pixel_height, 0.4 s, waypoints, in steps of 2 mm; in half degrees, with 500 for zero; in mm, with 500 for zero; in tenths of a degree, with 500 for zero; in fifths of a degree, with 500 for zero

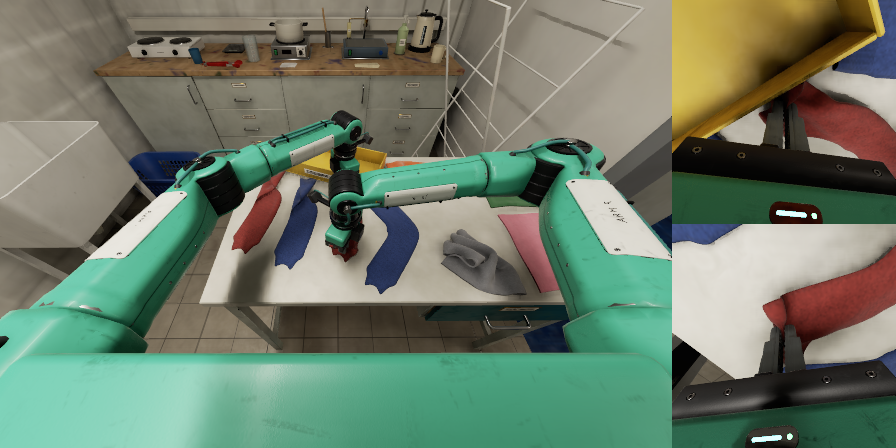R 20 523 328, 0 100 1, 46 -1 89, 4. L 27 528 584, 0 100 -1, 44 -1 -90, 4. Base. Head 0 52. Camera 1428, 0 79 62, 100 0 0

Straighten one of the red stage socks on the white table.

R342249450500500500497 L343186446500500500498 B500500500 E500500
